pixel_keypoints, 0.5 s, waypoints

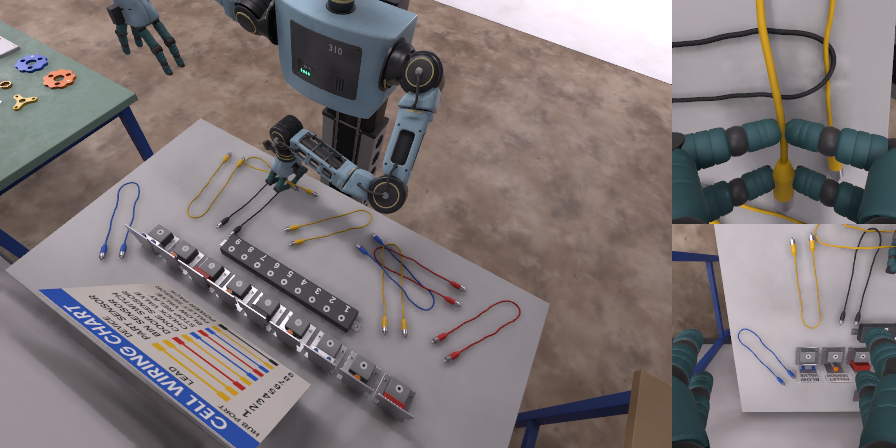R -421 -388 825, -6 54 84, 85 47 -24, 112, tips 19 -66 131, 19 66 131, -19 66 131, -19 -66 131. L -153 -123 1113, -12 52 85, 66 -59 45, 0, tips 19 7 108, 19 -9 107, -19 -12 108, -19 12 108. Base. Camera 930, 6 -54 -84

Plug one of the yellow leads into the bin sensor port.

R295164500 L446360453428381451421386441t500490492i500515487m500515489r500485488 B500500500
